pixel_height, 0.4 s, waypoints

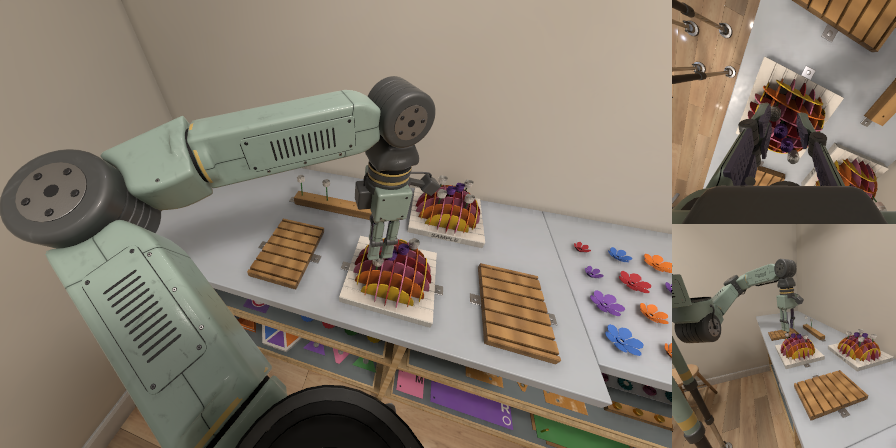R 80 376 338, 0 100 0, -14 0 99, 33. Base. Camera 514, 0 70 72, 100 0 0

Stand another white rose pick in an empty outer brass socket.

R345193145500528499500 B500500500
